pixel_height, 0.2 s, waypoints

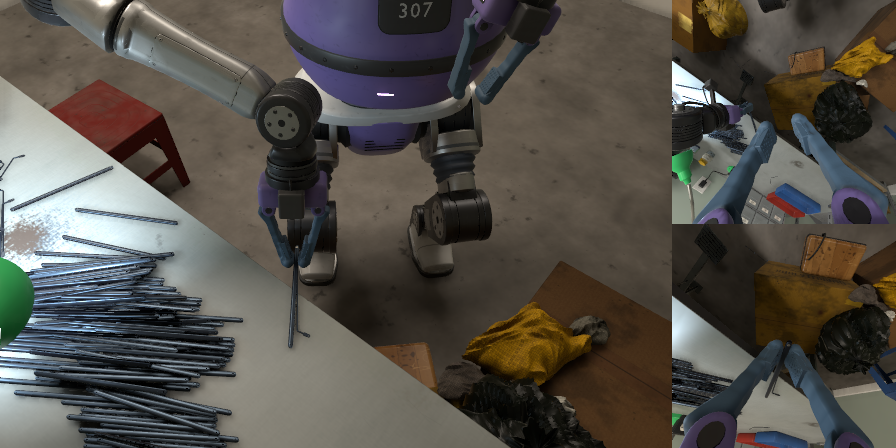R -57 661 501, 0 95 -31, 100 0 0, 5. L 165 447 595, -31 94 -11, 94 32 14, 22. Camera 669, 0 76 65, 100 0 0

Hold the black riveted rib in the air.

R295254008500500500495
